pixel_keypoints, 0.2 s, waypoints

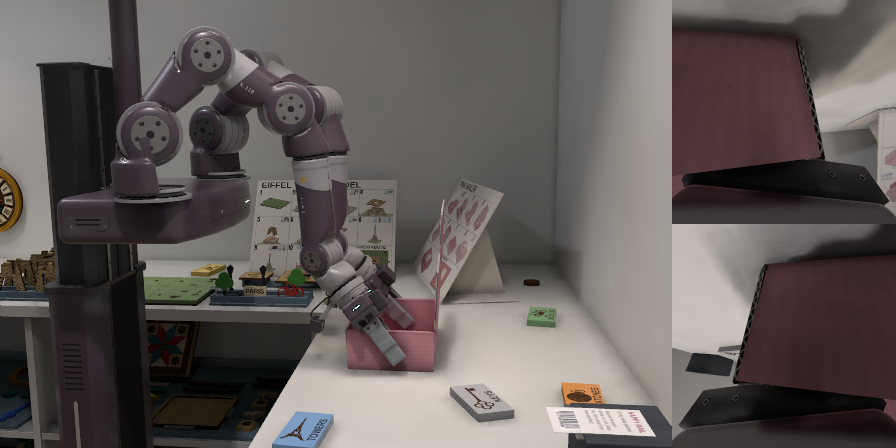R 108 233 1283, 60 78 -16, 17 8 98, 31. L 147 194 1510, 70 70 16, 15 -37 92, 24. Base. Camera 1208, -2 -99 -15

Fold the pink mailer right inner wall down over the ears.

R518623501559704502561699498 L528583501569634500568647504 B500500500
